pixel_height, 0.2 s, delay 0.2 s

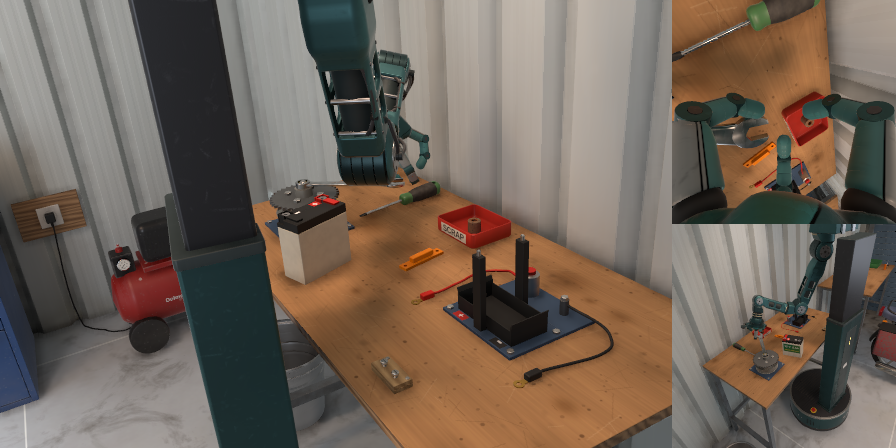R 109 472 1238, 40 92 6, 84 -34 -41, 47, tips 0 -32 137, 27 16 136, -27 15 136. Base. Camera 573, -4 41 91, 99 11 0

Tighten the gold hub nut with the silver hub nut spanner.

R407189099499521500499t500502499i501500500m501500500 B500500500
